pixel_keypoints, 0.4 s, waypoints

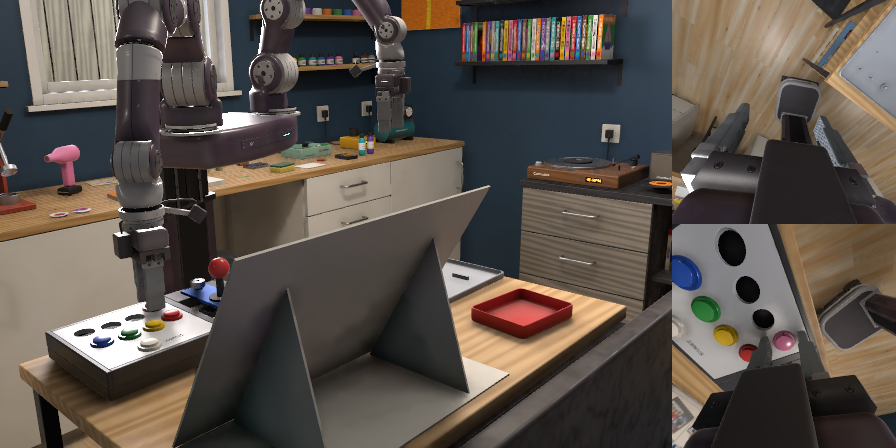R -302 121 1070, 3 97 25, -55 -19 81, 39. L 136 -244 1614, 3 97 26, -39 25 -89, 94. Base. Camera 1263, -3 -97 -25

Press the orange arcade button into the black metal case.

R328434493342549491329536495 L554277500 B500500500
